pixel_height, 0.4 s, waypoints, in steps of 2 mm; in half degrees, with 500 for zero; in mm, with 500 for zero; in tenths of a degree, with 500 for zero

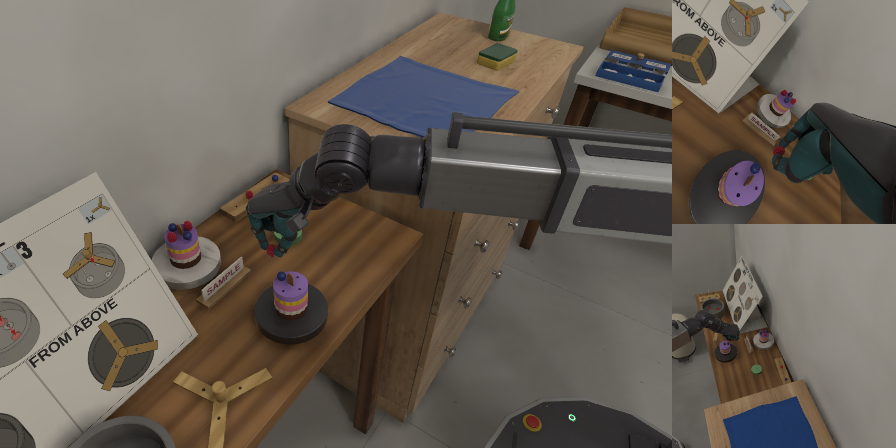R -82 563 595, -1 100 1, -86 -1 51, 0, tips 15 37 122, 15 64 122, 7 34 79, -8 30 71, -17 31 63. Base. Camera 1495, 2 65 76, 100 -3 0

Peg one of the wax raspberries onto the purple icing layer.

R282267466500496499500t501505498i500496499m500500500r500499499l501500501 B500500500
